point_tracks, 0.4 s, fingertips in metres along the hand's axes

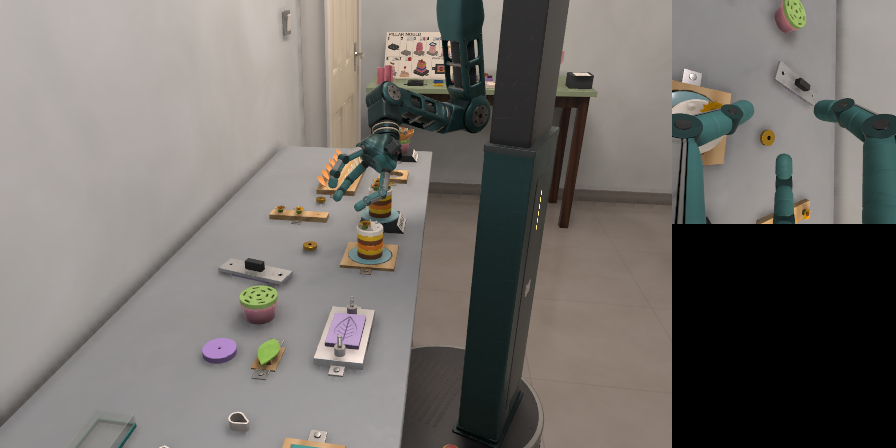R 18 -64 1178, -62 76 -18, -77 -56 31, 66, tips 0 -41 153, 35 20 153, -37 21 153. Base. Camera 560, -1 -92 -40
0: (378.0, 151.4, 1.199)
1: (359.6, 204.1, 1.165)
2: (328.1, 182.2, 1.191)
3 thumb: (0.000, -0.041, 0.153)
4 index: (0.035, 0.020, 0.153)
5 middle: (-0.037, 0.021, 0.153)
base: (0.000, 0.000, 0.000)

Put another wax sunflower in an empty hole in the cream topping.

0: (343.4, 147.4, 1.266)
1: (316.8, 195.1, 1.244)
2: (294.4, 172.4, 1.284)
5 middle: (-0.036, 0.021, 0.152)
